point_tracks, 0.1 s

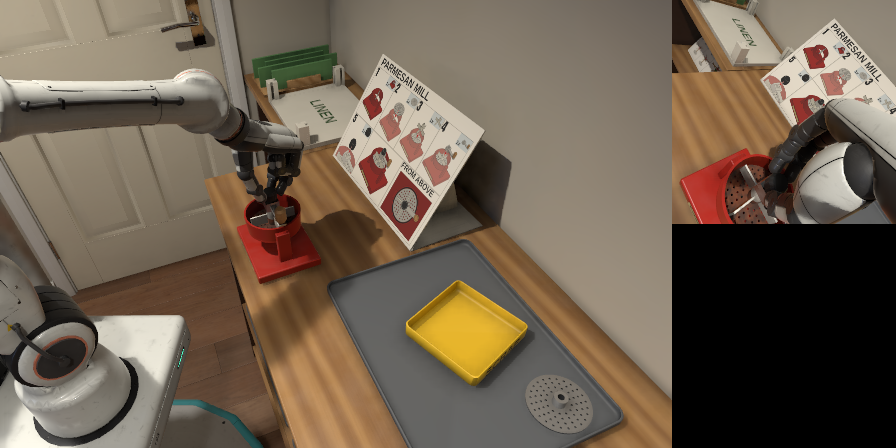R -136 -70 1026, 4 76 65, 60 -53 59, 21, tips 22 45 176, 34 87 178, 9 87 178, -14 60 80, -31 60 72. Camera 786, -4 -75 -66
0: (259.7, 136.5, 0.948)
1: (260.7, 193.2, 1.014)
2: (274.4, 183.4, 1.038)
3: (0.022, 0.045, 0.176)
4: (0.034, 0.087, 0.178)
5: (0.009, 0.087, 0.178)
6: (-0.014, 0.060, 0.080)
7: (-0.031, 0.060, 0.072)

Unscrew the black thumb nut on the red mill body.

0: (260.2, 137.7, 0.948)
1: (264.3, 192.6, 1.018)
2: (271.0, 185.6, 1.035)
3: (0.022, 0.058, 0.174)
4: (0.033, 0.081, 0.177)
5: (0.009, 0.082, 0.176)
6: (-0.015, 0.060, 0.080)
